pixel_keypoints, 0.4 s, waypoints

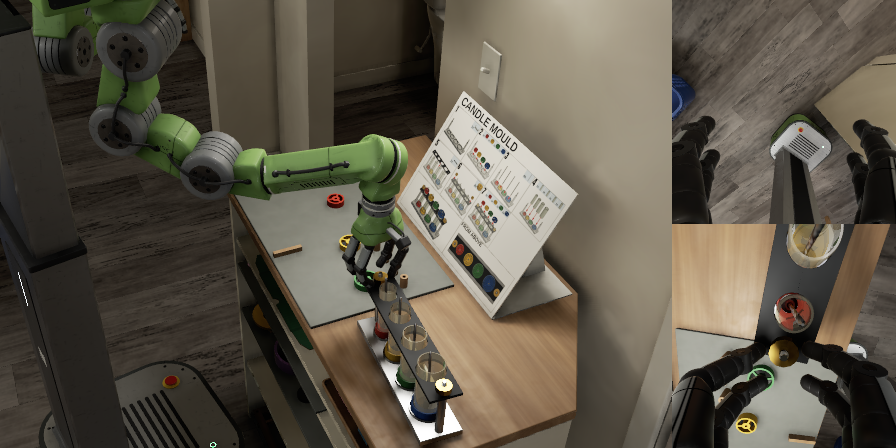R 74 89 1637, -1 79 62, -83 34 -45, 33, tips 18 -25 147, 18 25 146, -18 24 146, -18 -25 147. L -459 -497 2191, -1 79 61, 95 20 -25, 126, tips 18 74 147, 18 -74 147, -18 -74 147, -18 74 147. Base. Camera 1200, 0 -79 -61

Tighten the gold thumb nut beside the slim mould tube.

R537493499541563496531575501t500512497i500486496m500486496r500515496 L313142500 B500500500
